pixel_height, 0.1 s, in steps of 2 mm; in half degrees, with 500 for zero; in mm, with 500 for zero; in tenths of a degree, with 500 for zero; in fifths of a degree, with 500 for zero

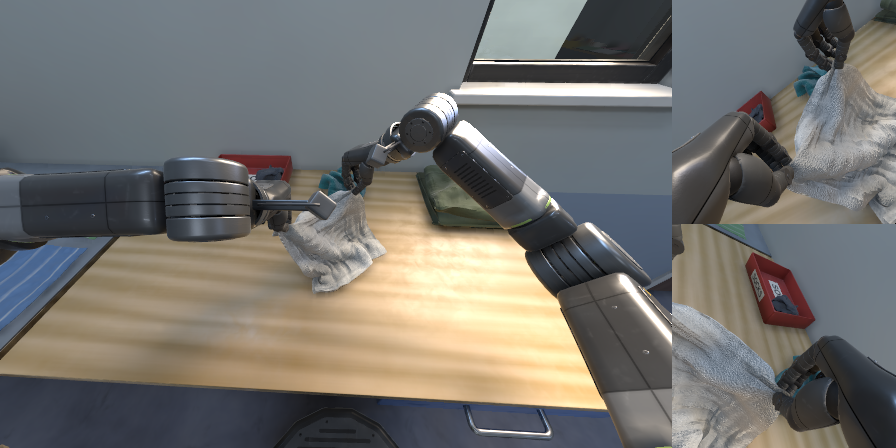R 43 320 432, -7 99 7, -73 -11 68, 0, tips 15 43 122, 16 59 126, 4 57 126, -12 50 122, -27 53 109. L -98 307 299, 1 99 17, -3 17 -98, 0, tips 15 -46 121, 17 -58 126, 3 -55 125, -12 -49 122, -28 -52 109. Base. Head 1 36. Camera 1272, 0 71 71, 100 0 0

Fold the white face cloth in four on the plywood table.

R358182489501514501499t504527486i504477491m500491495r500500500l500500500 L280214492500505500500t504476487i502521491m502509496r500500500 B500500500
